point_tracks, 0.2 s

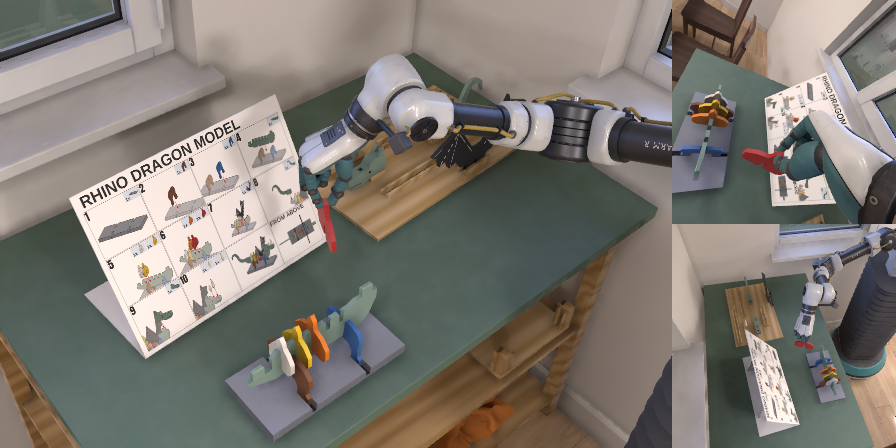R -19 -39 1331, -3 72 69, -97 14 -19, 0, tips 15 35 124, 16 55 126, 7 44 71, -10 41 63, -21 39 57. Base. Camera 1152, 3 -72 -70
0: (324.9, 139.3, 1.248)
1: (329.2, 197.9, 1.333)
2: (317.0, 199.6, 1.329)
3: (0.015, 0.035, 0.124)
4: (0.016, 0.055, 0.126)
5: (0.007, 0.044, 0.071)
6: (-0.010, 0.041, 0.063)
7: (-0.021, 0.039, 0.057)
base: (0.000, 0.000, 0.000)

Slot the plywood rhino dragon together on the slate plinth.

0: (326.1, 147.1, 1.237)
1: (329.9, 205.6, 1.322)
2: (317.7, 207.7, 1.318)
3: (0.015, 0.039, 0.124)
4: (0.016, 0.051, 0.125)
7: (-0.021, 0.039, 0.056)
